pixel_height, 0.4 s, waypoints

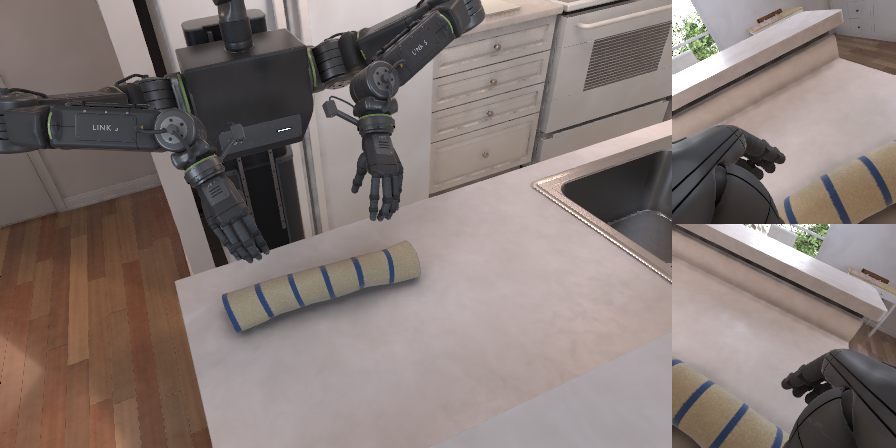R -177 498 645, 30 95 11, 36 0 -93, 80, tips 13 -8 104, 18 84 106, 3 86 106, -11 86 102, -23 84 88. L 11 495 716, -29 95 -11, -36 0 93, 81, tips 12 7 104, 18 -86 105, 4 -86 105, -10 -86 102, -23 -83 89. Base. Camera 643, -5 60 80, 100 8 0

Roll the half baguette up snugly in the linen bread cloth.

done
